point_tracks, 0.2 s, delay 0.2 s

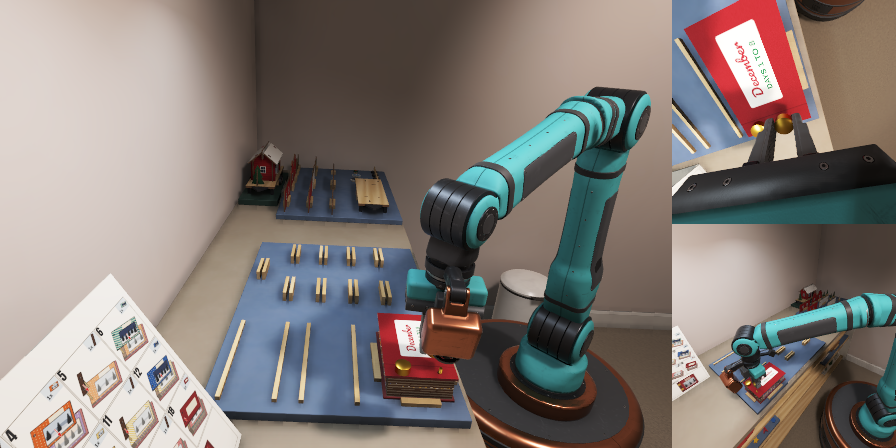R 156 192 664, -5 92 39, 99 10 -11, 24. Base. Camera 532, 5 -92 -38
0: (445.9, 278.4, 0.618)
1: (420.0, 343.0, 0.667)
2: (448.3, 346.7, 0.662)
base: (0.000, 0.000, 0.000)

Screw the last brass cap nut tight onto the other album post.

0: (454.6, 284.0, 0.616)
1: (430.4, 349.7, 0.662)
2: (454.5, 350.7, 0.662)
